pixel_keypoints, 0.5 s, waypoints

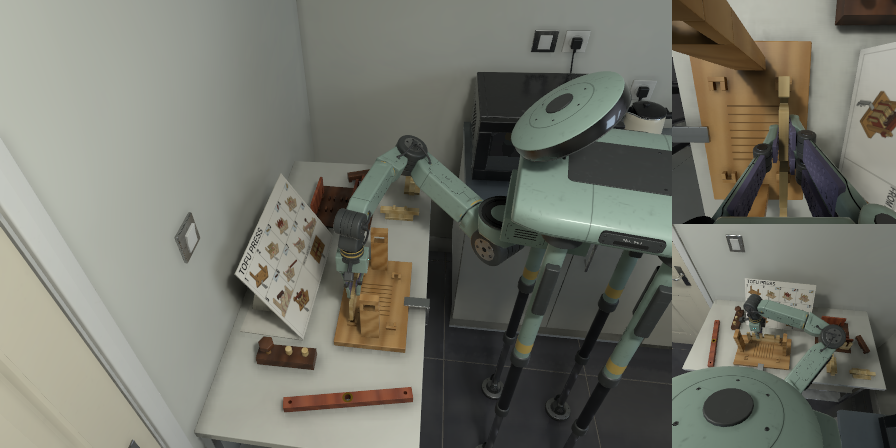R 51 185 1433, 6 75 65, -98 -6 16, 9. Base. Camera 1227, -7 -72 -69

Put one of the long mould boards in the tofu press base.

R516555508521599508514599507 B500500500
